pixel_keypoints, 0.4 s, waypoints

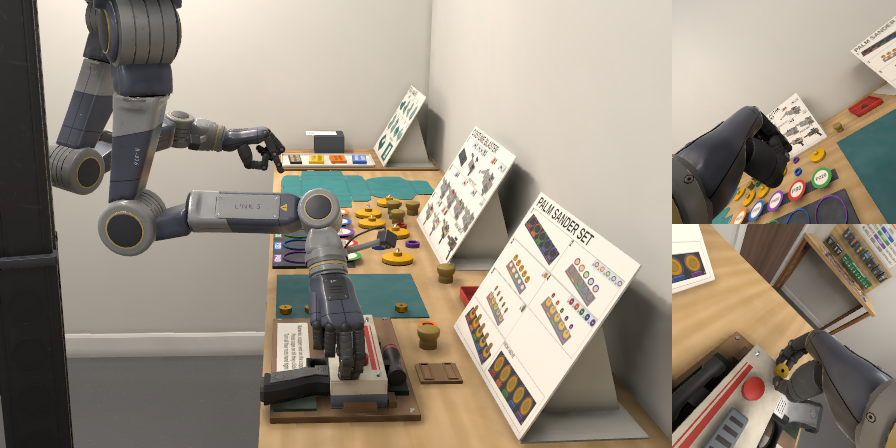R 15 214 1279, -1 96 28, 23 27 -94, 16, tips 16 33 123, 24 64 125, 5 63 124, -10 43 56, -22 42 51. L -127 -123 1887, 64 73 24, -77 62 14, 0, tips 21 -44 80, 17 -48 125, 6 -44 74, -10 -40 66, -22 -39 59. Base. Camera 614, 1 -96 -27

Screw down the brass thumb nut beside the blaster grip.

R511600500508702503511721496t500495500i500504500m500504500r500500500l501499500 L407355500t500500501i500500500m500500501r500500500l500500500 B500500500
